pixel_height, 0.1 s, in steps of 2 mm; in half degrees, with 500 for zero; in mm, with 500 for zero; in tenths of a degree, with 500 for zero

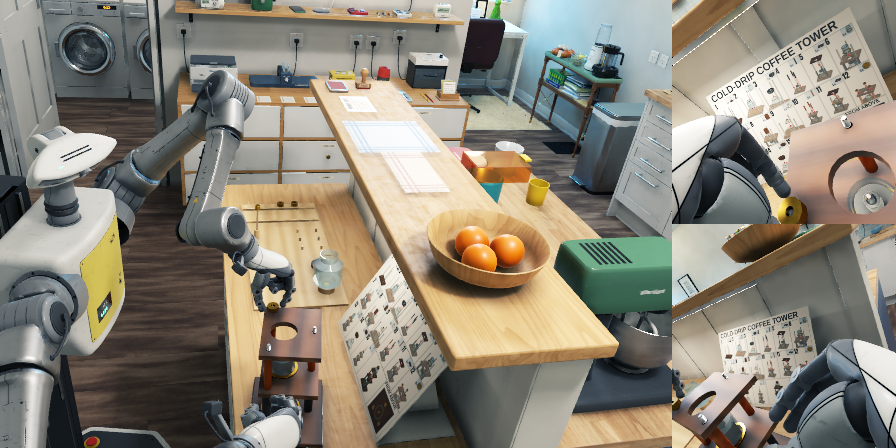R -57 798 720, -28 50 82, 95 0 32, 19, tips 16 33 134, 25 69 135, 6 68 135, -11 69 131. L -70 810 1022, -1 100 -1, -89 -1 -46, 18, tips 15 -27 134, 17 -74 135, 7 -47 80, -11 -44 71. Base. Camera 1888, 4 50 86, 100 -8 0

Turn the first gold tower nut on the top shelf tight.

R264407545500500500501t500500500i500500500m500500500r500500500 L272303538502455499499t500500500i500500500m500500499r500500500 B500500500
